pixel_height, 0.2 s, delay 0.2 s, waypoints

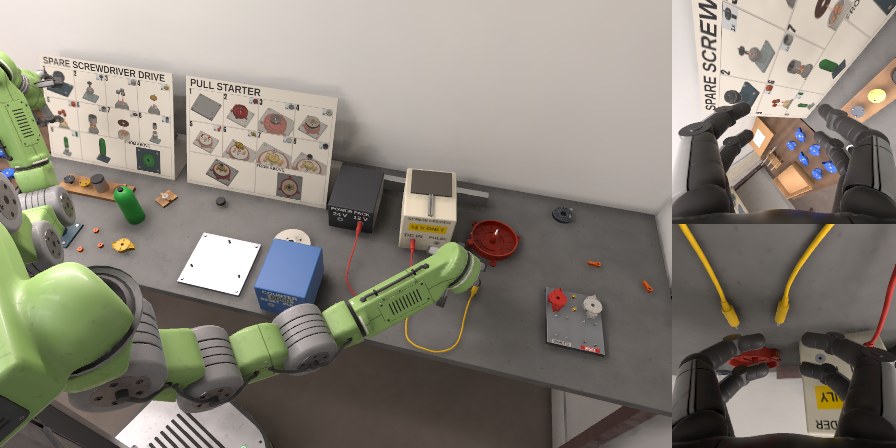R 266 933 600, 23 81 54, -92 0 40, 35, tips 18 -26 131, 18 25 130, -18 25 130, -18 -25 130. L -762 735 987, -15 79 60, 19 62 -76, 75, tips 18 46 147, 18 -45 147, -18 -46 147, -18 45 147. Base. Camera 981, -1 79 62, 100 2 0

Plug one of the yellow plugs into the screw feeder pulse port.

R453264051504513509499t500500500i500500500m500500500r500500500 L047102246500500499501t500500500i500499500m500499500r500501500 B500501500
